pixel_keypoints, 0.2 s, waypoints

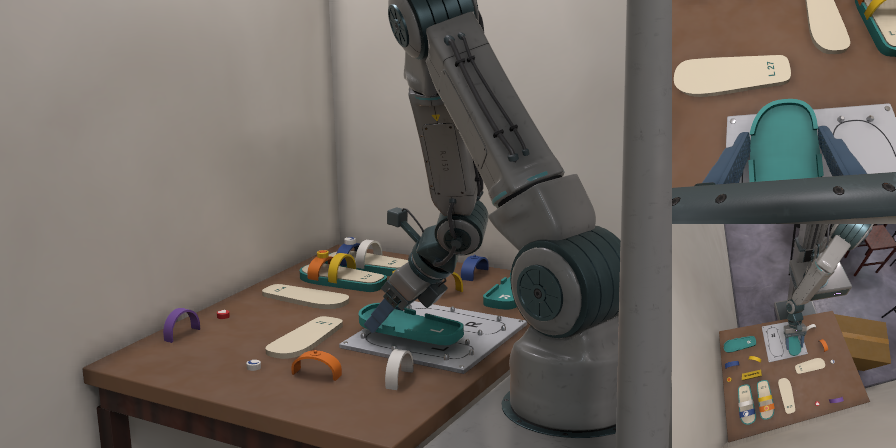R 81 142 1765, -46 63 63, 57 -33 75, 71. Base. Camera 665, -5 -96 -27

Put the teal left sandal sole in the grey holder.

R589553501536637500564612497 B500500500
